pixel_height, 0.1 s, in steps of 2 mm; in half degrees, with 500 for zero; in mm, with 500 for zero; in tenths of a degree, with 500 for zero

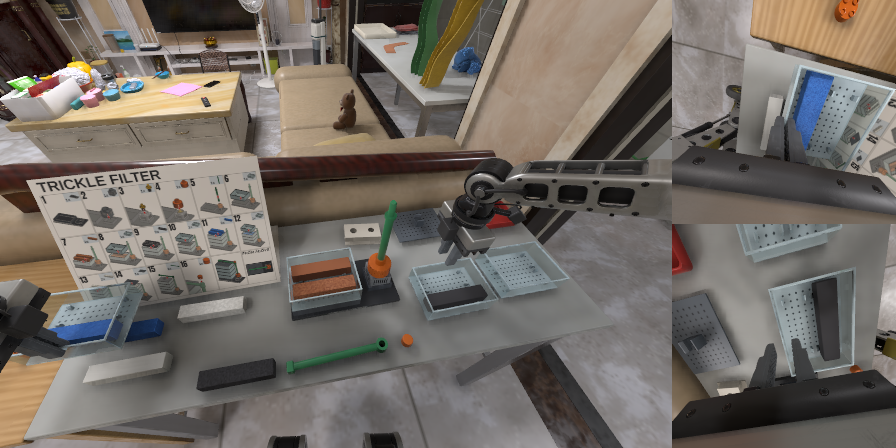R 254 466 331, 0 100 -1, 19 -1 -98, 22. L -455 433 123, 0 100 0, -17 0 98, 3. Base. Camera 1313, 0 74 67, 100 0 0

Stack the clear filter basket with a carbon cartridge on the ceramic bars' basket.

R445255419501500500500 L053347440500500500497 B500500500
